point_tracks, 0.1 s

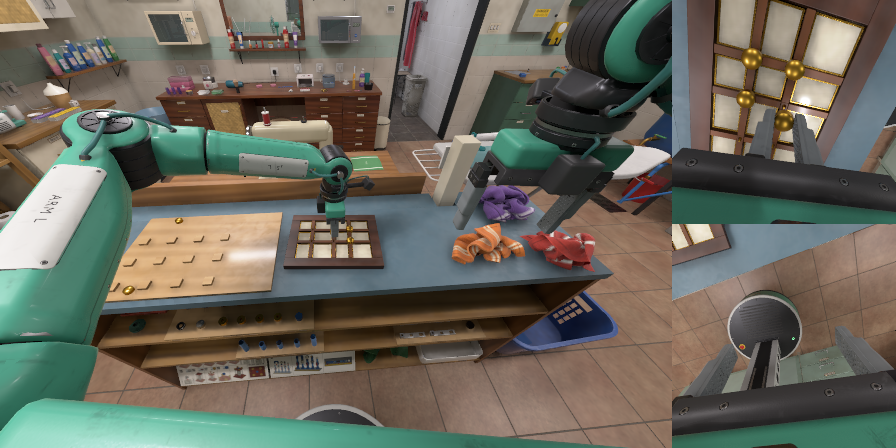R 239 -4 317, 0 73 69, 100 4 -5, 110. L -5 16 653, 0 72 69, 8 69 -72, 21. Base. Camera 531, 0 -72 -69
0: (562.6, 136.3, 0.235)
1: (456.5, 218.3, 0.320)
2: (551.3, 222.3, 0.314)
10: (333.1, 195.1, 0.571)
11: (333.9, 233.5, 0.639)
12: (332.9, 223.7, 0.668)
base: (0.000, 0.000, 0.000)

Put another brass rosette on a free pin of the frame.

0: (562.7, 136.3, 0.235)
1: (456.5, 218.3, 0.320)
2: (551.3, 222.3, 0.314)
10: (333.1, 196.6, 0.574)
11: (333.6, 232.0, 0.649)
12: (333.2, 227.1, 0.664)
